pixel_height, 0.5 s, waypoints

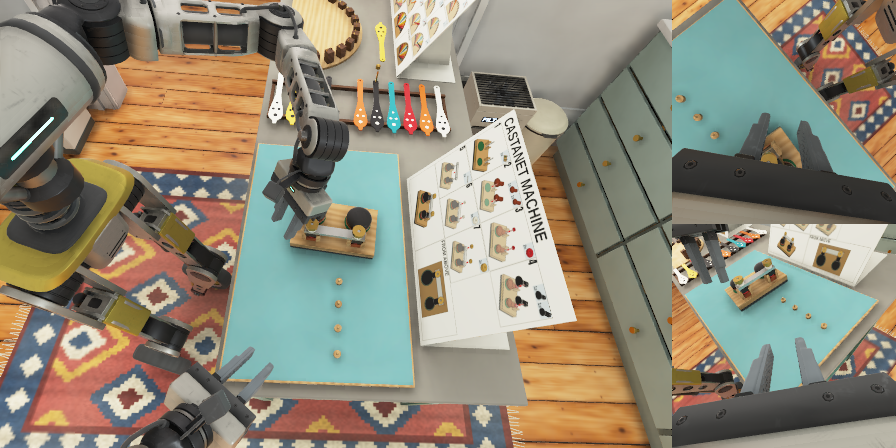R -76 593 64, 49 57 65, 80 0 -60, 29. L -50 602 317, -33 92 -23, -57 0 82, 36. Base. Camera 745, 7 88 47, 100 -8 0

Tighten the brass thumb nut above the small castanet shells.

R256363152500501499500 L263230163469430523500 B500500500
